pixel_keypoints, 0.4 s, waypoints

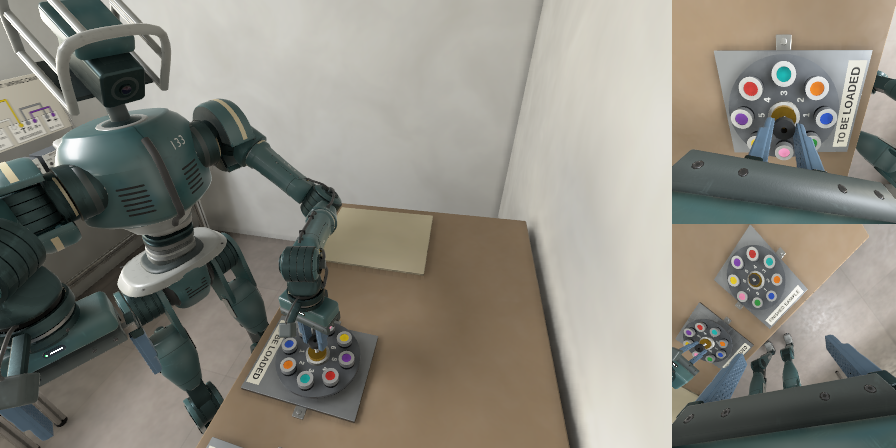R -283 203 417, 9 82 57, -78 41 -47, 110. L -44 240 716, 8 82 56, -85 -24 48, 28. Base. Camera 1542, -9 -82 -56

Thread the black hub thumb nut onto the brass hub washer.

R211653501 L472617509471670505487682511 B500500500
